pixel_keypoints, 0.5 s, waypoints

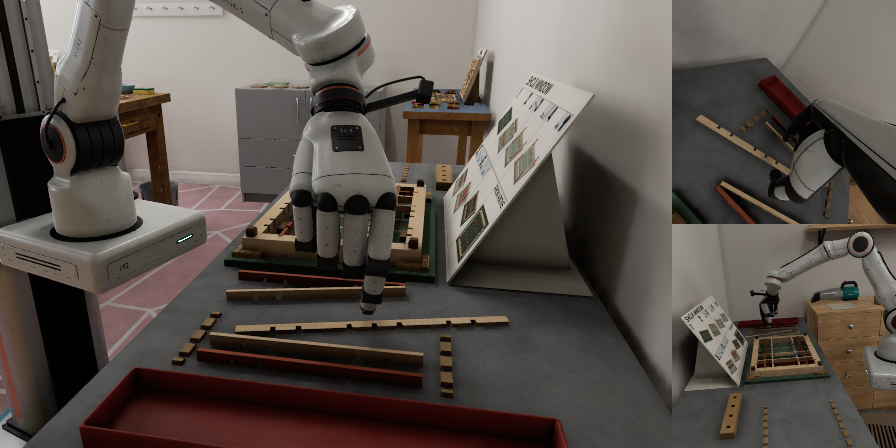R 32 67 596, 0 94 34, 8 34 -94, 39, tips 22 26 168, 22 110 174, 9 62 106, -14 57 94, -30 55 85. Camera 314, 0 -94 -34

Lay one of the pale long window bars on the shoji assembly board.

R529450507524587487528608525t503516486i503483482m500500500r500500500l500499500
